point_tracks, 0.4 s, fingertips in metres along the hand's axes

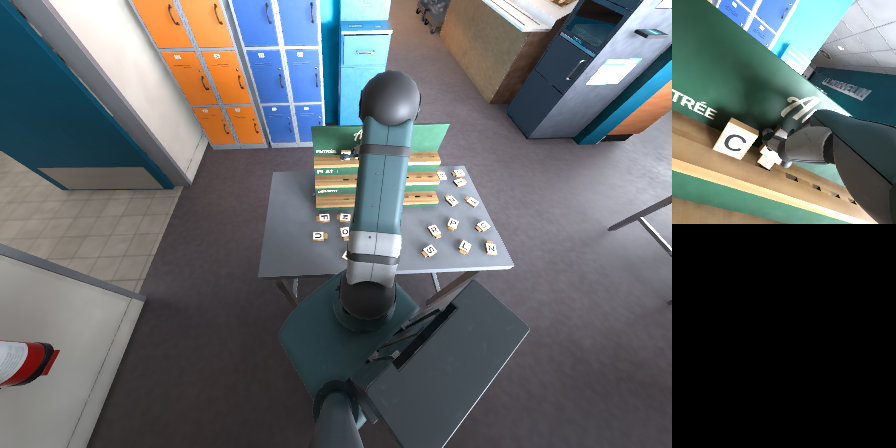R 109 -295 954, -6 19 98, 23 -95 20, 0, tips 53 60 110, 21 42 64, 4 50 118. Base. Head -38 58. Camera 828, 0 -54 -84
0: (366.1, 138.1, 0.836)
1: (360.1, 155.9, 0.952)
2: (361.1, 151.7, 0.956)
3 thumb: (0.053, 0.060, 0.110)
4 index: (0.021, 0.042, 0.064)
5 middle: (0.004, 0.050, 0.118)
base: (0.000, 0.000, 0.000)
head: (-0.665, 1.005)

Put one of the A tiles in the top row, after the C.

0: (365.8, 141.9, 0.837)
1: (360.4, 156.8, 0.955)
2: (361.3, 152.4, 0.957)
3 thumb: (0.047, 0.064, 0.110)
4 index: (0.021, 0.042, 0.065)
5 middle: (0.005, 0.048, 0.118)
head: (-0.666, 1.005)
